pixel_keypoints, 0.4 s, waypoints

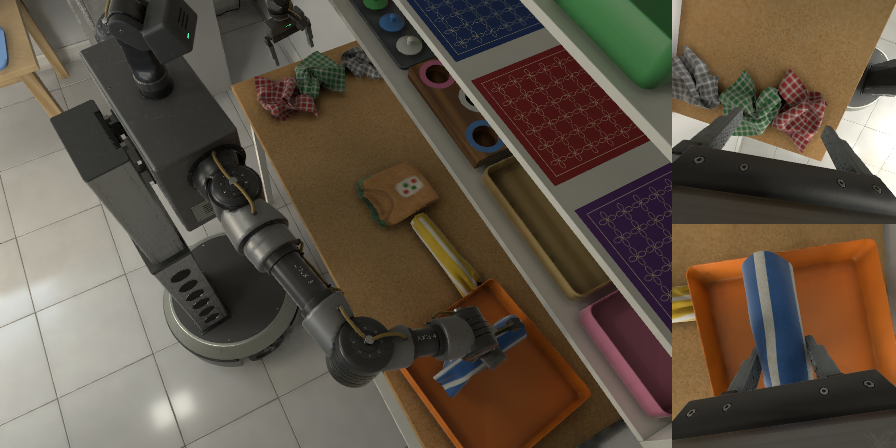R 363 302 1205, 38 33 87, 56 66 -50, 58. L -127 -514 1490, 16 52 84, -84 52 -16, 110. Base. Camera 2175, 2 -44 -90

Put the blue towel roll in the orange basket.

R642676499639669496658700501 L447191500 B500500500
